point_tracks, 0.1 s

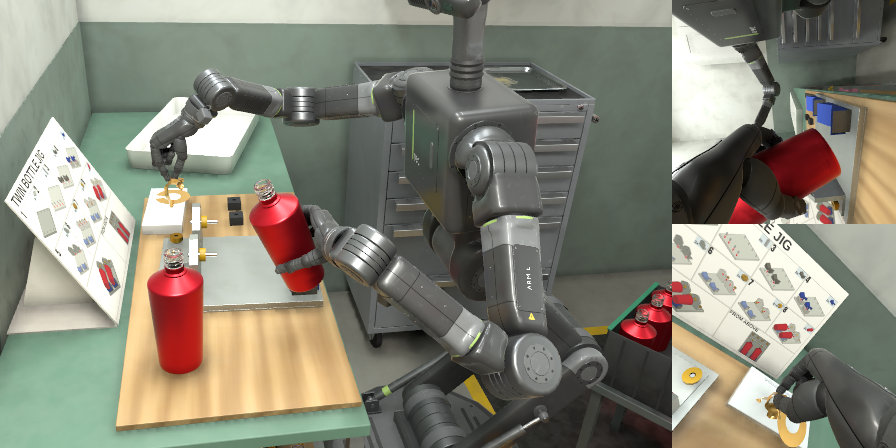R -375 -110 1525, -5 89 46, -99 2 -14, 0, tips 15 39 124, 16 53 126, 6 44 72, -10 41 64, -21 39 58. L -79 45 1172, -81 28 52, -25 63 -73, 69, tips 16 -1 124, 21 -86 125, 5 -85 126, -12 -86 122, -28 -92 107. Base. Camera 762, 5 -89 -46
0: (165.8, 123.7, 1.470)
1: (173.7, 174.3, 1.527)
2: (164.7, 174.3, 1.524)
3: (0.015, 0.039, 0.124)
4: (0.016, 0.053, 0.126)
5: (0.006, 0.044, 0.072)
6: (-0.010, 0.041, 0.064)
7: (-0.021, 0.039, 0.058)
10: (346.0, 230.1, 1.109)
11: (281.7, 266.3, 1.139)
12: (297.2, 232.4, 1.204)
13: (0.016, -0.001, 0.124)
14: (0.021, -0.086, 0.125)
15: (0.005, -0.085, 0.126)
16: (-0.012, -0.086, 0.122)
17: (-0.028, -0.092, 0.107)
base: (0.000, 0.000, 0.000)

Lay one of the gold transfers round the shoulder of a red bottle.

0: (165.9, 123.7, 1.470)
1: (173.7, 174.2, 1.527)
2: (164.7, 174.3, 1.524)
4: (0.016, 0.052, 0.125)
10: (355.1, 251.0, 1.116)
11: (287.2, 280.0, 1.135)
12: (298.9, 254.1, 1.195)
13: (0.015, -0.061, 0.109)
14: (0.021, -0.057, 0.120)
15: (0.005, -0.070, 0.123)
16: (-0.011, -0.077, 0.121)
17: (-0.028, -0.090, 0.108)
